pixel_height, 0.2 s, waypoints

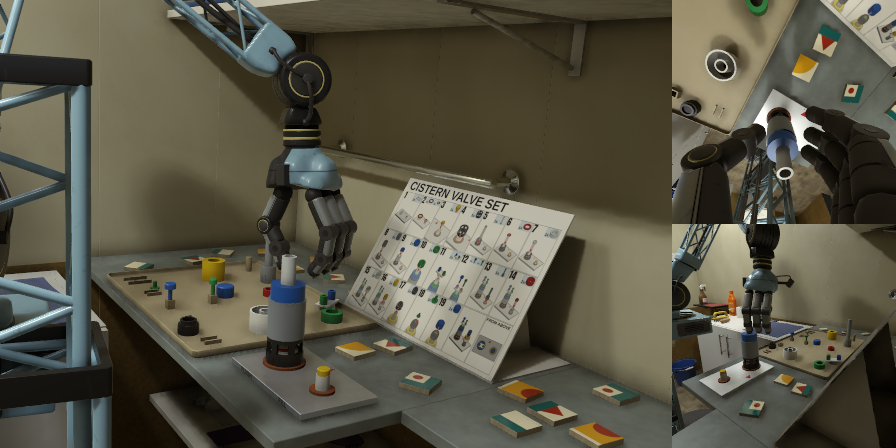R -34 274 1102, 7 100 -6, 87 -9 -48, 51, tips 0 -37 175, 30 36 178, 0 37 178, -30 36 178. Base. Camera 447, 1 19 98, 100 -6 0

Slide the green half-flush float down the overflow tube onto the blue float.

R313263152501502501504t500497500i500501500m500501500r500501500 B500500500
